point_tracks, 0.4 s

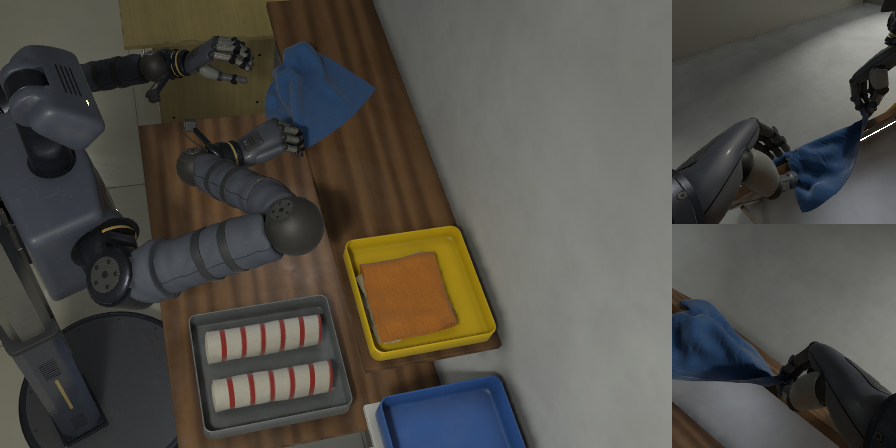R -92 -166 1489, 56 10 83, 67 -64 -38, 0, tips 15 46 121, 20 57 125, 4 54 124, -12 52 122, -27 54 109. L -206 -338 1619, 93 33 18, -33 47 82, 31, tips 14 -24 124, 21 -70 125, 3 -69 125, -13 -70 121, -28 -72 109. Base. Camera 2424, 12 -53 -84
0: (252.1, 130.4, 1.390)
1: (286.9, 145.7, 1.493)
2: (293.2, 139.1, 1.485)
3: (0.015, 0.046, 0.121)
4: (0.020, 0.057, 0.125)
5: (0.004, 0.054, 0.124)
6: (-0.012, 0.052, 0.122)
7: (-0.027, 0.054, 0.109)
10: (191.3, 51.6, 1.597)
11: (240.4, 79.0, 1.639)
12: (245.4, 64.4, 1.598)
13: (0.014, -0.024, 0.124)
14: (0.021, -0.070, 0.125)
15: (0.003, -0.069, 0.125)
16: (-0.013, -0.070, 0.121)
17: (-0.028, -0.072, 0.109)
base: (0.000, 0.000, 0.000)

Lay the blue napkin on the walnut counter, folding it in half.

0: (252.3, 130.6, 1.390)
1: (287.1, 145.8, 1.493)
2: (293.4, 139.2, 1.485)
3: (0.018, 0.061, 0.114)
4: (0.020, 0.044, 0.120)
5: (0.005, 0.050, 0.122)
10: (194.1, 67.2, 1.650)
11: (245.2, 86.7, 1.667)
12: (244.8, 70.2, 1.623)
13: (0.015, -0.023, 0.124)
14: (0.021, -0.071, 0.125)
15: (0.004, -0.071, 0.125)
16: (-0.013, -0.071, 0.121)
17: (-0.028, -0.073, 0.109)
